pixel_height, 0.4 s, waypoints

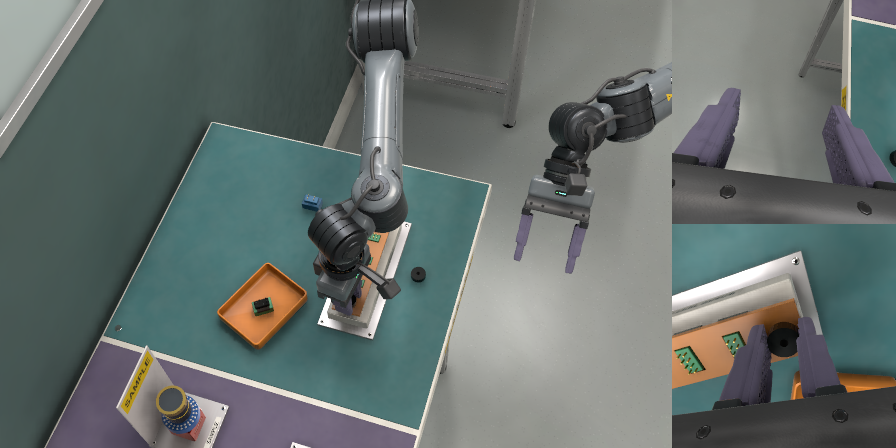R -76 1233 621, 0 100 0, -44 0 -90, 25. L 236 1153 639, -24 66 -71, -95 0 32, 68. Base. Camera 1302, -7 85 53, 100 8 0

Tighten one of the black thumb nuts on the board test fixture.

R347298069500602500490 L543257150 B500500500
